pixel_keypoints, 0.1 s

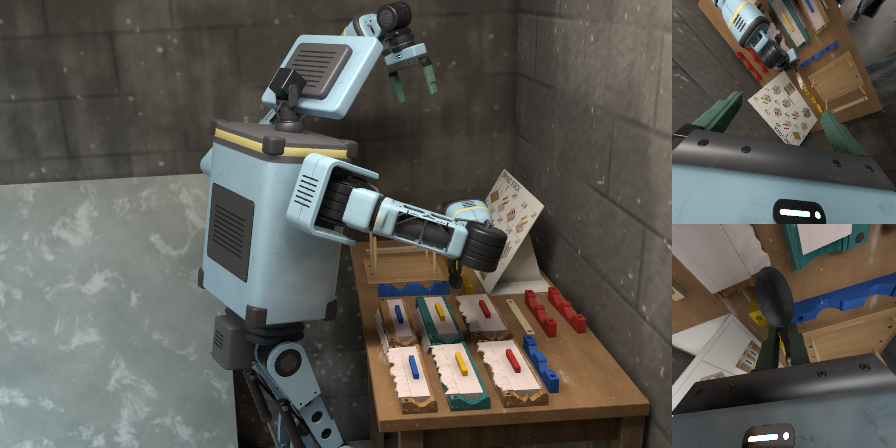R 339 127 2034, 7 76 64, -100 1 10, 15. L 214 -346 1897, 30 94 18, -61 4 79, 110. Base. Camera 877, -5 -95 -32

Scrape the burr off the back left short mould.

R619524512622570512615570512 L566239500 B500500500
